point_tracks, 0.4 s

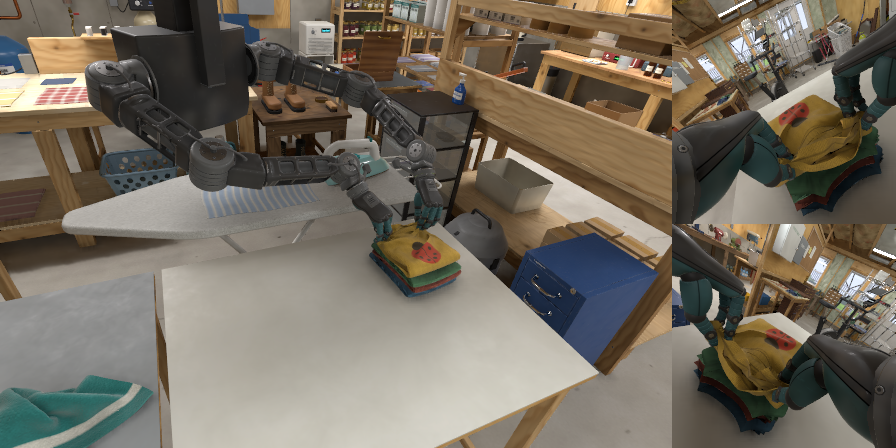R 134 32 1099, 17 82 54, 65 32 -69, 1, tips 17 35 125, 22 51 126, 8 50 125, -13 47 121. L 254 3 1149, -15 91 38, -34 -40 85, 3, tips 16 -33 125, 22 -51 126, 9 -52 126, -13 -47 122. Base. Camera 740, 5 -82 -57
0: (376.9, 198.5, 1.034)
1: (378.7, 233.0, 1.106)
2: (384.0, 235.5, 1.092)
3: (0.017, 0.035, 0.125)
4: (0.022, 0.051, 0.126)
5: (0.008, 0.050, 0.125)
6: (-0.013, 0.047, 0.121)
10: (428.9, 186.3, 1.104)
11: (417.4, 222.6, 1.159)
12: (421.4, 225.7, 1.139)
13: (0.016, -0.033, 0.125)
14: (0.022, -0.051, 0.126)
15: (0.009, -0.052, 0.126)
16: (-0.013, -0.047, 0.122)
base: (0.000, 0.000, 0.000)

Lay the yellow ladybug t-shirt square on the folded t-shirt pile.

0: (376.4, 200.3, 1.037)
1: (378.2, 234.6, 1.110)
2: (383.3, 237.0, 1.096)
3: (0.021, 0.076, 0.102)
4: (0.019, 0.025, 0.112)
5: (0.005, 0.038, 0.119)
10: (428.5, 187.9, 1.108)
11: (417.1, 224.0, 1.163)
12: (420.5, 226.7, 1.146)
13: (0.021, -0.077, 0.102)
14: (0.018, -0.024, 0.112)
15: (0.005, -0.039, 0.119)
16: (-0.013, -0.048, 0.122)
